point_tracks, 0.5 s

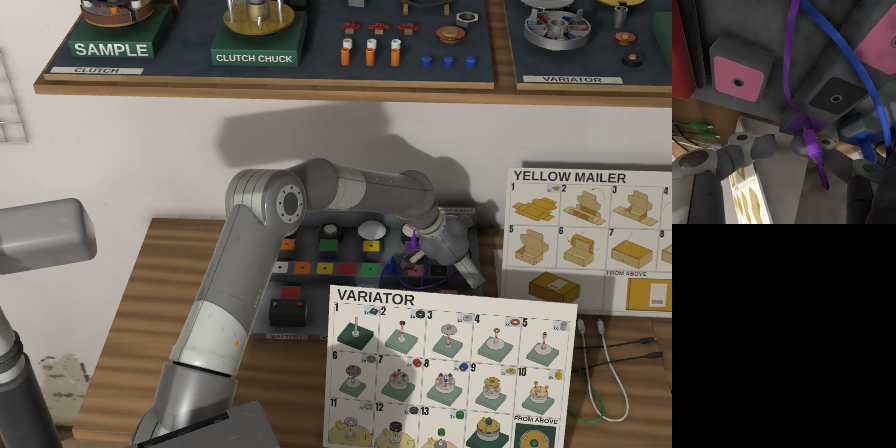R 291 102 1799, 56 56 61, -27 -58 77, 13, tips 0 -19 158, 30 124 157, 0 17 161, -30 122 159. Base. Camera 2160, -2 -76 -64
0: (445.7, 240.2, 1.725)
1: (476.0, 276.2, 1.786)
2: (469.7, 266.4, 1.811)
3: (0.000, -0.019, 0.158)
4: (0.030, 0.124, 0.157)
5: (0.000, 0.017, 0.161)
6: (-0.030, 0.122, 0.159)
base: (0.000, 0.000, 0.000)

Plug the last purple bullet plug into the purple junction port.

0: (447.2, 242.0, 1.721)
1: (477.4, 277.4, 1.783)
2: (471.0, 267.9, 1.808)
4: (0.030, 0.125, 0.157)
5: (0.000, 0.016, 0.160)
6: (-0.030, 0.125, 0.156)
